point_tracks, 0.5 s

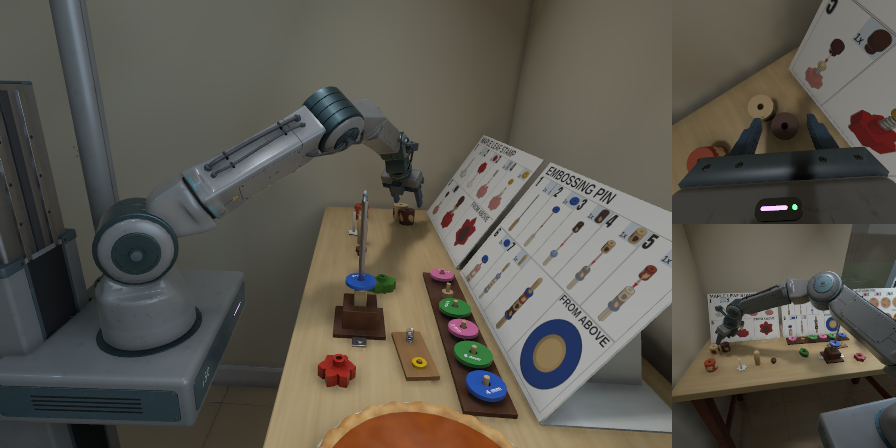R 219 -71 1192, 31 59 74, 83 21 -51, 64. Camera 409, 3 -94 -34
0: (399.7, 172.4, 1.103)
1: (394.4, 197.2, 1.214)
2: (420.1, 202.0, 1.171)

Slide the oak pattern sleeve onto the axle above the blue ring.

0: (398.7, 188.0, 1.120)
1: (393.5, 211.0, 1.230)
2: (418.9, 216.2, 1.188)
